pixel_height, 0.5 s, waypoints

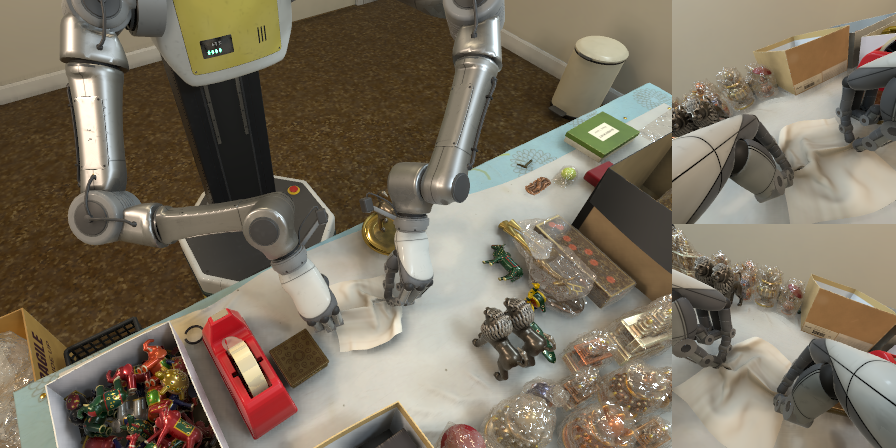R -1 755 407, 26 96 12, 39 1 -92, 0, tips 18 43 131, 19 59 132, 7 47 75, -11 44 67. L 110 755 446, -28 96 -10, -35 -1 94, 0, tips 18 -46 130, 19 -56 131, 7 -47 75, -11 -44 67. Camera 768, 0 76 64, 100 0 0

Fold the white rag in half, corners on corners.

R333315010501498500503t498494502i498505503m500500497r500501497 L388297010501499500504t498509504i499491504m500500497r500499496
